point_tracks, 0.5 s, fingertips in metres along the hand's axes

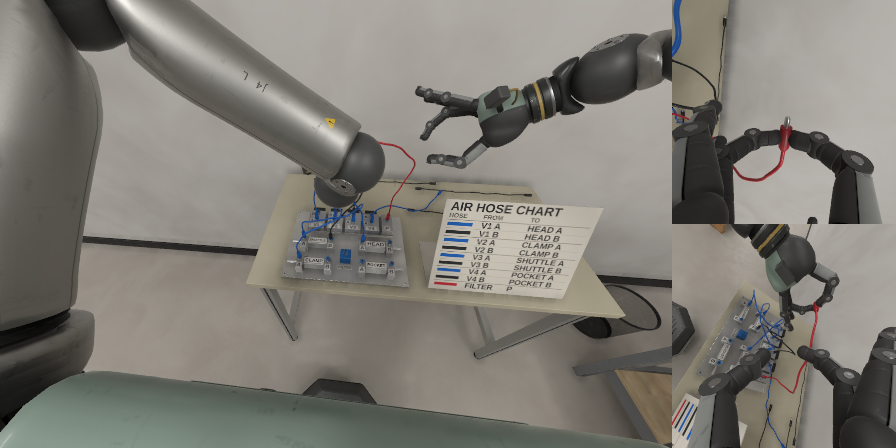R 192 -156 448, -74 20 65, -23 -97 4, 30, tips 0 -25 145, 23 102 130, 0 23 147, -23 102 129. L 38 -197 545, 15 -57 81, -23 -82 -53, 5, tips 0 14 129, 23 -76 146, 0 -10 131, -23 -77 145. Base. Head 6 49. Camera 1554, 0 -65 -76
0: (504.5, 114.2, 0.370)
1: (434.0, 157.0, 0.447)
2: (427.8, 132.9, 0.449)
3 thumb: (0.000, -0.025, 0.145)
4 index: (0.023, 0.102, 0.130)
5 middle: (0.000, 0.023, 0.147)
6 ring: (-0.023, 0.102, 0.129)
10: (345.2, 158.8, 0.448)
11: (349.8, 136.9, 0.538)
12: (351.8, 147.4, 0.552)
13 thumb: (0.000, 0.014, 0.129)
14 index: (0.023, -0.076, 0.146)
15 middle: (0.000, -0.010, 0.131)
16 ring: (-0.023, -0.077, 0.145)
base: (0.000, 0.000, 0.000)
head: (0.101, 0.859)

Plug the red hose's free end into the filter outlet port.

0: (504.7, 114.1, 0.372)
1: (434.3, 156.7, 0.448)
2: (428.2, 132.9, 0.450)
3 thumb: (0.000, -0.025, 0.144)
10: (345.7, 158.5, 0.450)
11: (350.4, 137.9, 0.541)
12: (351.9, 146.1, 0.552)
13 thumb: (0.000, 0.005, 0.124)
14 index: (0.023, -0.077, 0.146)
15 middle: (0.000, 0.004, 0.122)
16 ring: (-0.023, -0.076, 0.145)
head: (0.102, 0.856)
